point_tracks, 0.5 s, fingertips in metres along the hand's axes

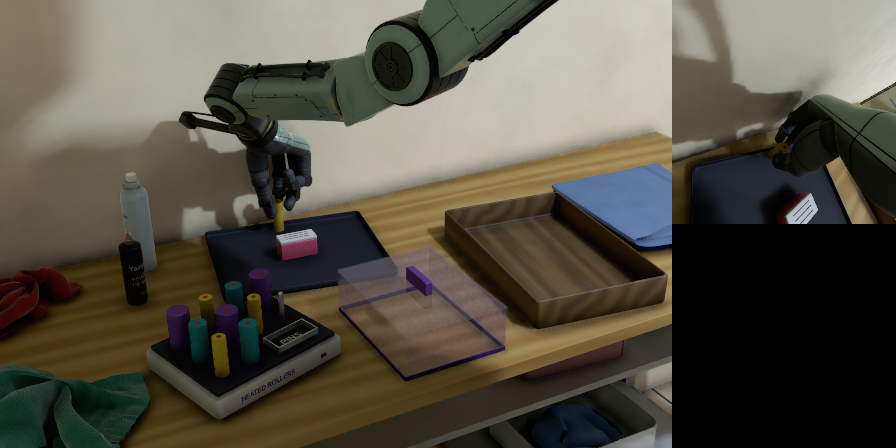R -99 -34 1531, 3 90 43, 46 -40 79, 18, tips 19 39 149, 31 76 150, 8 76 149, -13 48 79. Base. Camera 691, -3 -90 -44
0: (270.9, 134.8, 1.479)
1: (269.7, 206.9, 1.517)
2: (281.3, 198.3, 1.546)
3 thumb: (0.019, 0.039, 0.149)
4 index: (0.031, 0.076, 0.150)
5 middle: (0.008, 0.076, 0.149)
6 ring: (-0.013, 0.048, 0.079)
base: (0.000, 0.000, 0.000)

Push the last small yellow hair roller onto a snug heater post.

0: (270.9, 135.1, 1.480)
1: (272.4, 205.2, 1.524)
2: (278.6, 200.6, 1.540)
3 thumb: (0.019, 0.044, 0.148)
4 index: (0.031, 0.069, 0.149)
5 middle: (0.008, 0.070, 0.150)
